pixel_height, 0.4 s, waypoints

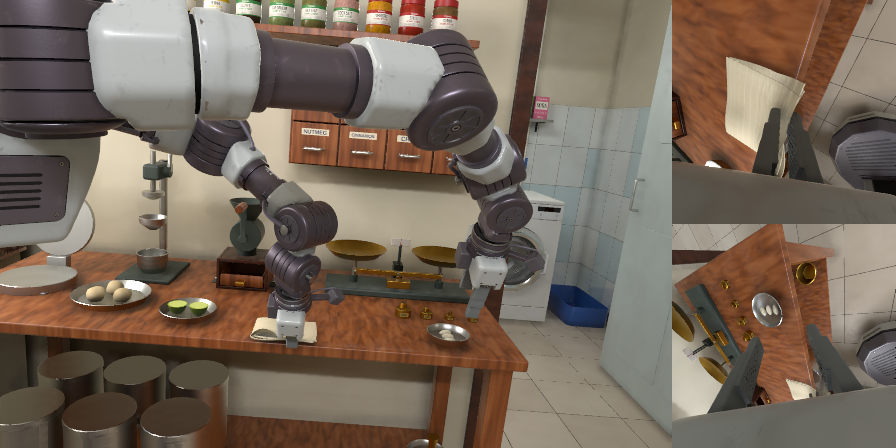R 267 303 856, 1 88 48, -2 48 -88, 57. L -53 435 904, 0 86 50, -1 50 -86, 12. Camera 438, 2 20 98, 100 -8 0

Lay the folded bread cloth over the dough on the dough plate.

R467299134500500500500 L292337008499500500492
